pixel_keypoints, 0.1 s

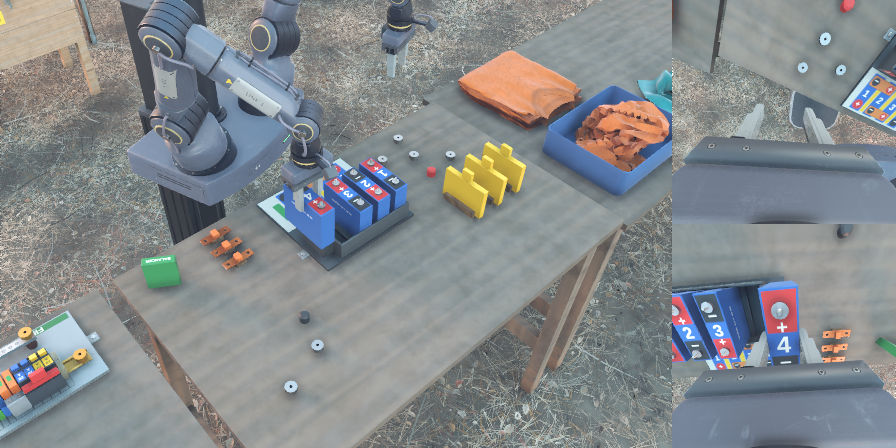R -63 -53 1488, -1 70 72, -76 46 -46, 40. L 166 -432 1796, 0 69 73, -50 63 -60, 58. Base. Camera 1213, 0 -69 -72

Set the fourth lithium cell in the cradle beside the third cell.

R487384515492442508484447521 L562205500 B500500500
